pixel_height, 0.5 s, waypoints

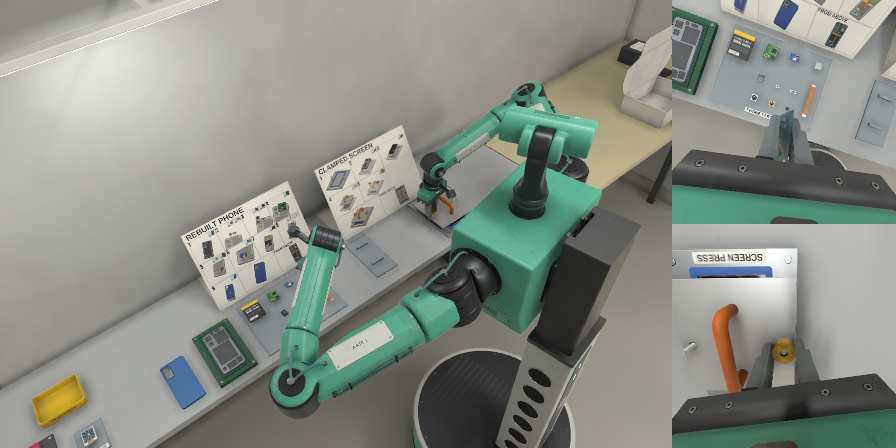R 223 1308 1330, 0 100 0, -70 0 -71, 25. L -176 1121 923, -29 91 29, 71 0 71, 11. Base. Camera 1357, -7 71 70, 100 9 0

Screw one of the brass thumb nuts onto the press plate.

R430210047501626500475 L311271236500500500498 B500500500
